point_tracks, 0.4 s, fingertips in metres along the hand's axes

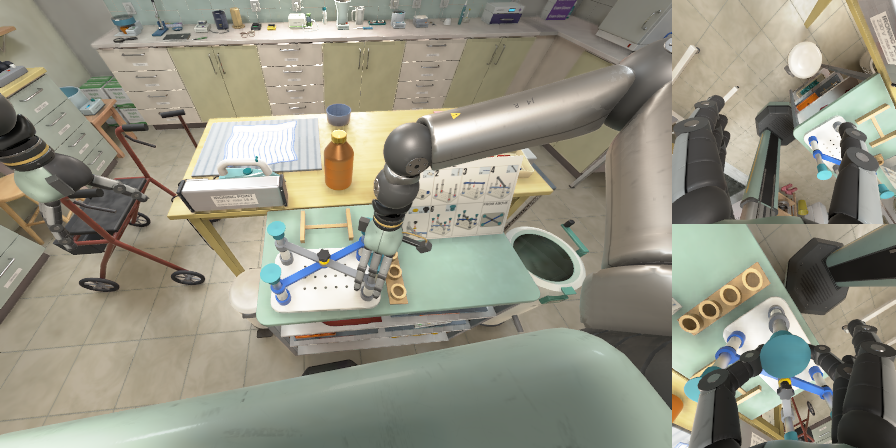R 102 96 577, -1 69 72, -41 66 -63, 28, tips 0 -24 143, 23 78 145, 0 22 145, -23 78 145. L -497 -17 502, 0 60 80, 64 -61 46, 126, tips 0 76 145, 23 -74 147, 0 -74 147, -23 -74 147. Base. Camera 759, 0 -59 -80
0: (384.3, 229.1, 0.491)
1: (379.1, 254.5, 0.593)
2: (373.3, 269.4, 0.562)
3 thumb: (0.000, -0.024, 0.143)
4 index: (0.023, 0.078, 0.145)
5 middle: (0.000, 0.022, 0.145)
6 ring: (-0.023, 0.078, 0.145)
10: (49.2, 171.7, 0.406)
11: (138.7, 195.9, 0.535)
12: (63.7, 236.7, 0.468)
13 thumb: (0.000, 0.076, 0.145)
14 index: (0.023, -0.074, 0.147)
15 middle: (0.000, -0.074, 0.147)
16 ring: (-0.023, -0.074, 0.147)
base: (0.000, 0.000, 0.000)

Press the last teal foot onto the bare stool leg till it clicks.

0: (382.7, 231.2, 0.499)
1: (377.5, 258.4, 0.595)
2: (373.6, 268.7, 0.574)
3 thumb: (0.000, 0.003, 0.131)
5 middle: (0.000, -0.018, 0.123)
10: (49.1, 171.7, 0.406)
11: (138.6, 195.9, 0.535)
12: (63.7, 236.7, 0.468)
